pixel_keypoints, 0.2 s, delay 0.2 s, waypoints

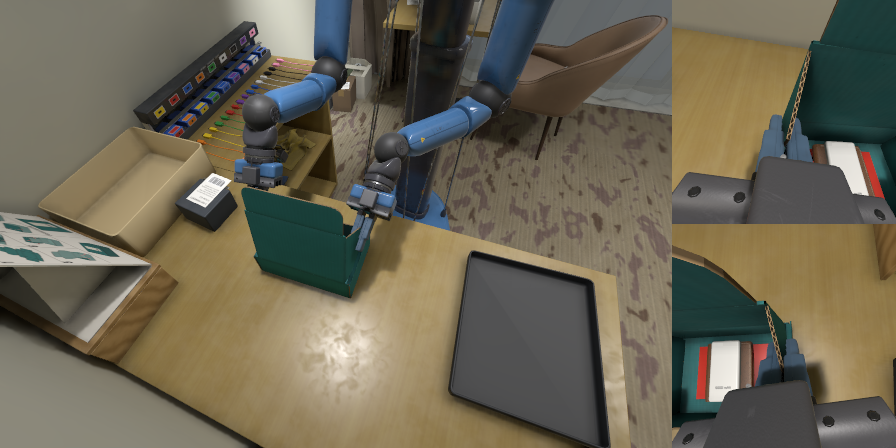R -182 -21 720, -11 95 30, -97 -17 19, 7. L 45 44 671, -35 94 -7, -89 -31 32, 7. Base. Camera 1543, -8 -58 -81

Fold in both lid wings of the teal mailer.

R443411555433486526427482528 L527454575513525531522527539 B500500500
